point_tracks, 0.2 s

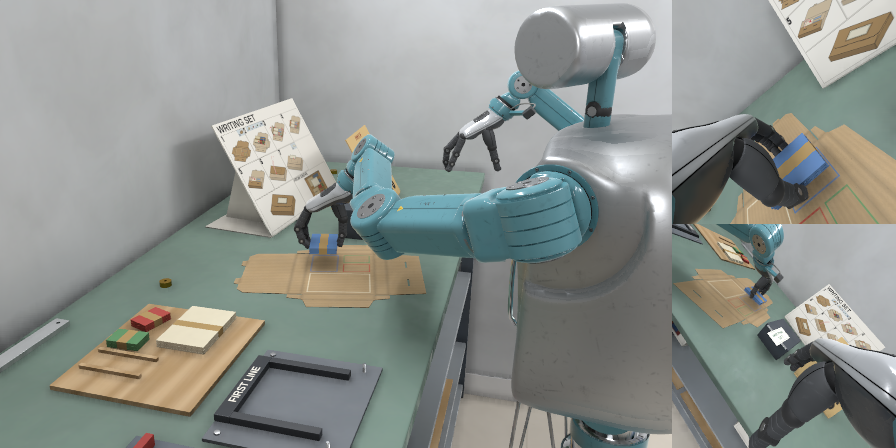R 333 -140 1575, 1 94 35, -100 -1 4, 96, tips 15 -12 123, 21 106 124, 4 106 125. L -27 36 1414, 1 94 35, 100 1 -5, 53, tips 16 -12 125, 21 -81 126, 4 -81 125. Base. Camera 583, -1 -94 -35
0: (475.3, 116.4, 1.533)
1: (496.0, 165.6, 1.573)
2: (447.9, 165.5, 1.577)
3: (0.015, -0.012, 0.123)
4: (0.021, 0.106, 0.124)
5: (0.004, 0.106, 0.125)
10: (322.0, 187.1, 1.372)
11: (339.5, 239.9, 1.412)
12: (305.9, 239.5, 1.416)
13: (0.016, -0.012, 0.125)
14: (0.021, -0.081, 0.126)
15: (0.004, -0.081, 0.125)
base: (0.000, 0.000, 0.000)

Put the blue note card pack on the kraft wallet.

0: (475.2, 116.5, 1.533)
1: (495.9, 165.7, 1.573)
2: (447.8, 165.6, 1.577)
10: (322.6, 197.4, 1.379)
11: (336.5, 249.6, 1.420)
12: (309.9, 249.2, 1.423)
13: (0.016, -0.023, 0.124)
14: (0.021, -0.074, 0.125)
15: (0.004, -0.076, 0.124)
